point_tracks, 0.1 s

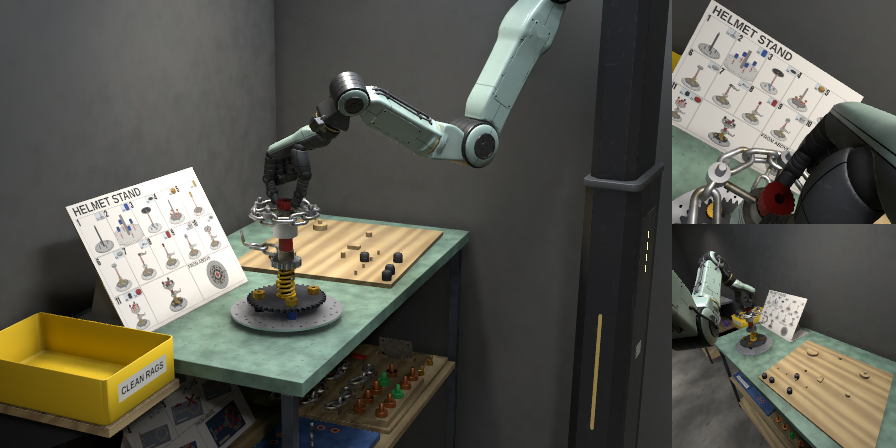R -106 -53 2035, -8 98 21, -85 -17 50, 16, tips 19 32 148, 20 80 150, 8 54 76, -14 52 67. Camera 763, 0 -96 -27
0: (288.2, 140.5, 2.011)
1: (291.6, 199.0, 2.026)
2: (277.2, 196.3, 2.044)
3: (0.019, 0.032, 0.148)
4: (0.020, 0.080, 0.150)
5: (0.008, 0.054, 0.076)
6: (-0.014, 0.052, 0.067)

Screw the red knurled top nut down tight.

0: (288.4, 140.9, 2.007)
1: (287.4, 198.8, 2.028)
2: (281.2, 196.7, 2.043)
3: (0.022, 0.049, 0.144)
4: (0.023, 0.064, 0.146)
6: (-0.014, 0.051, 0.067)
